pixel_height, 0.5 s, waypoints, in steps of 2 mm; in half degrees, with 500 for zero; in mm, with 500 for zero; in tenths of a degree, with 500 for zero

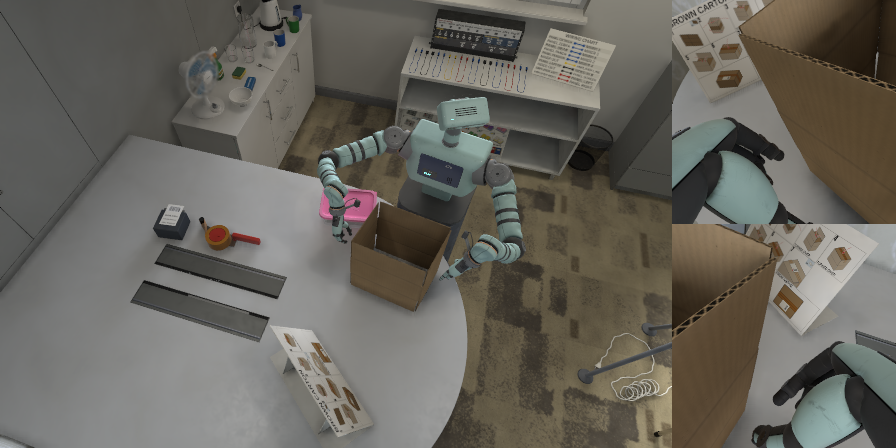R 21 1461 952, 47 89 -2, -50 25 -83, 13, tips 13 21 105, 13 56 106, 5 37 63. L 395 1454 798, -8 92 39, 71 -22 66, 52, tips 13 5 105, 13 -83 106, 5 -36 63. Base. Camera 2758, -1 82 57, 100 2 0

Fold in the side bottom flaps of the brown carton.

R349229659481497504487t500510498i501490498m500500499 L451269661483533517499t500499500i501500500m500500500 B500500500
